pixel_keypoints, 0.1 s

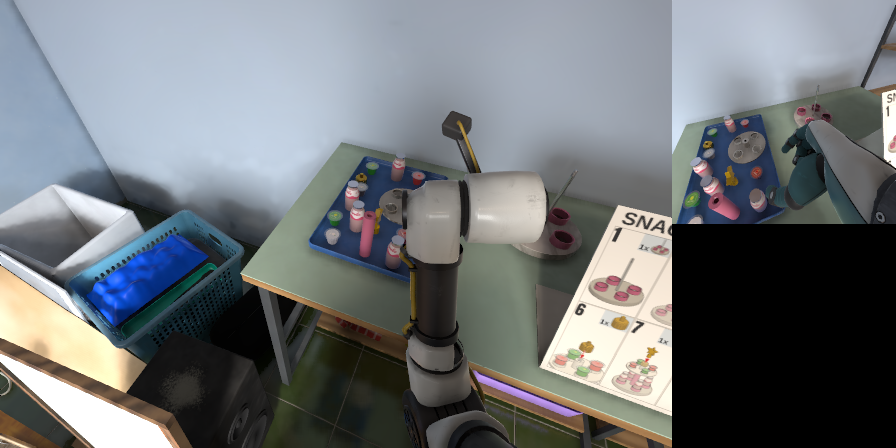R 186 -30 547, -34 19 92, 86 -35 38, 35, tips 15 10 124, 15 77 125, 6 43 74, -10 40 66, -22 39 59. Base. Head -14 37. Camera 575, 3 -71 -71

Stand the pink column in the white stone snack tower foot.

R660438520592478507608462508t501512499i501486498m500500499r500500499l500500500 E500500
